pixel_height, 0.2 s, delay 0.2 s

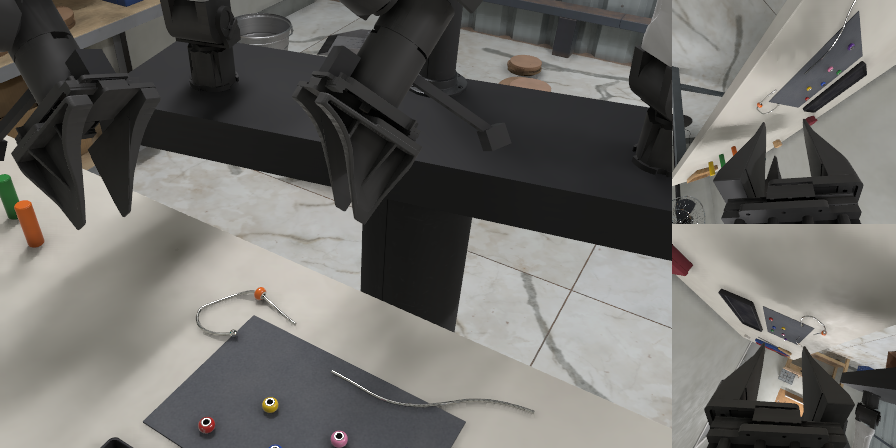R -221 364 495, 52 62 -58, 50 33 80, 50. L 17 364 504, -52 70 -49, 32 -37 -87, 50. Camera 475, 0 61 79, 100 0 0

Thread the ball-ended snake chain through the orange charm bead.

done
